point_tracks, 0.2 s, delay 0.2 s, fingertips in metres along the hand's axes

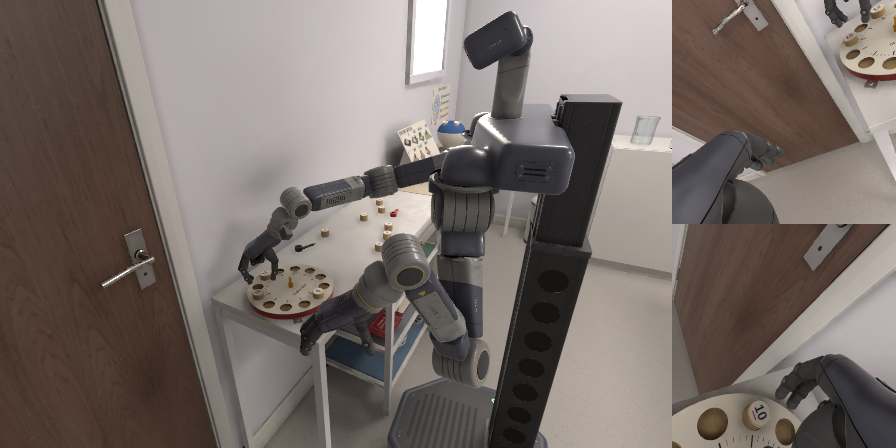R -208 149 1014, 4 91 41, -99 9 -9, 46, tips 15 16 124, 24 78 125, 6 76 125, -10 41 60, -22 40 54. L 7 231 690, 3 91 42, 97 7 -23, 96, tips 15 12 123, 21 -106 124, 4 -106 125, -13 -107 122, -28 -104 102. Base. Camera 1430, -4 -91 -42
0: (254.9, 237.9, 0.965)
1: (272.5, 275.0, 1.017)
2: (248.6, 277.3, 1.011)
3 thumb: (0.015, 0.016, 0.124)
4 index: (0.024, 0.078, 0.125)
5 middle: (0.006, 0.076, 0.125)
6 ring: (-0.010, 0.041, 0.060)
7 little: (-0.022, 0.040, 0.054)
10: (336.9, 292.4, 0.640)
11: (369.0, 348.9, 0.677)
12: (309.8, 340.1, 0.703)
13 thumb: (0.015, 0.012, 0.123)
14 index: (0.021, -0.106, 0.124)
15 middle: (0.004, -0.106, 0.125)
16 ring: (-0.013, -0.107, 0.122)
17 little: (-0.028, -0.104, 0.102)
base: (0.000, 0.000, 0.000)

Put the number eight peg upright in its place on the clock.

0: (283.9, 223.8, 1.016)
1: (299.2, 260.6, 1.064)
2: (276.9, 260.7, 1.069)
3 thumb: (0.015, 0.015, 0.124)
5 middle: (0.006, 0.078, 0.125)
6 ring: (-0.010, 0.040, 0.064)
7 little: (-0.022, 0.039, 0.057)
10: (336.9, 292.0, 0.641)
11: (369.0, 348.6, 0.678)
12: (309.8, 339.7, 0.704)
